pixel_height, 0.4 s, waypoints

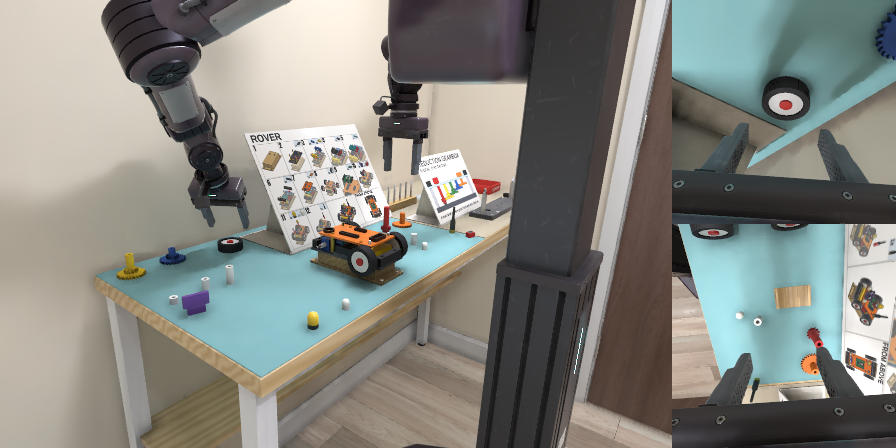R 159 180 1060, 0 100 0, -76 0 65, 66. L -248 295 978, 7 87 50, -99 0 13, 72. Base. Camera 364, 0 29 96, 100 -1 0

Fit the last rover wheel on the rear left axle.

R400167184500500500500 L229241018500501501495 B500500500
